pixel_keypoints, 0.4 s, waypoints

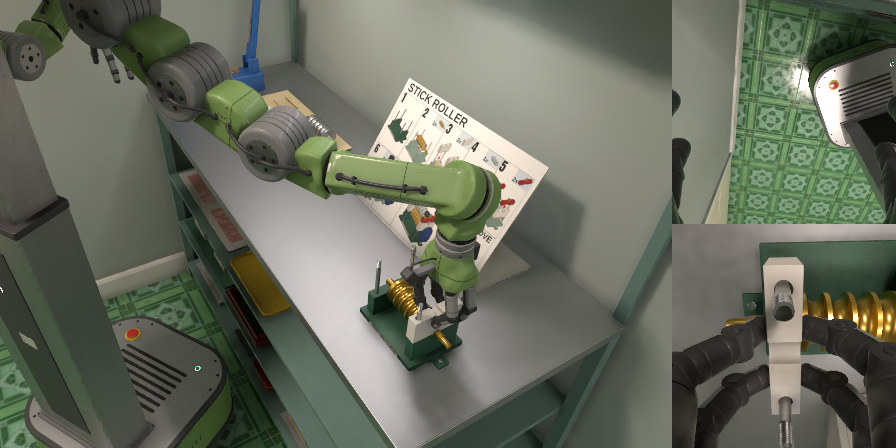R 175 148 941, -3 76 64, -51 -56 65, 13, tips 19 -14 146, 18 15 146, -18 15 146, -18 -14 145. L -594 -418 1481, -2 77 63, 63 50 -60, 126, tips 18 74 147, 18 -74 147, -18 -74 147, -18 74 147. Base. Camera 809, 2 -77 -63

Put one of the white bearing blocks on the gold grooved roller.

R613552501614647490590610511t500481499i500516498m500515499r500484498 L266197500 B500500500
